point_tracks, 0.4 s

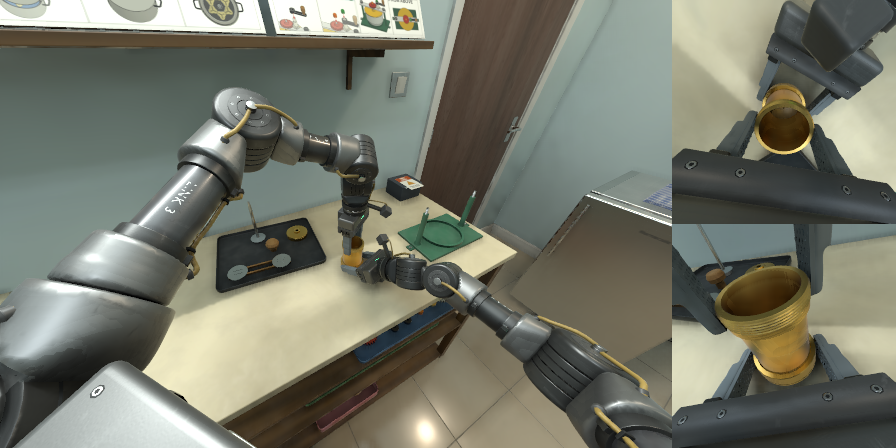R 57 121 726, -64 -2 77, 69 -44 57, 74. L 52 59 684, 1 80 60, -48 53 -70, 66. Base. Camera 554, 0 -79 -61
0: (382.2, 266.4, 0.634)
1: (342.7, 268.3, 0.699)
2: (361.5, 252.9, 0.753)
10: (353.5, 209.6, 0.612)
11: (345.6, 251.0, 0.654)
12: (357.7, 234.3, 0.714)
base: (0.000, 0.000, 0.000)

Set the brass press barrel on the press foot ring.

0: (382.1, 266.3, 0.634)
1: (343.9, 267.3, 0.703)
2: (360.3, 253.8, 0.750)
10: (353.4, 209.8, 0.613)
11: (338.1, 247.8, 0.668)
12: (365.0, 237.6, 0.703)
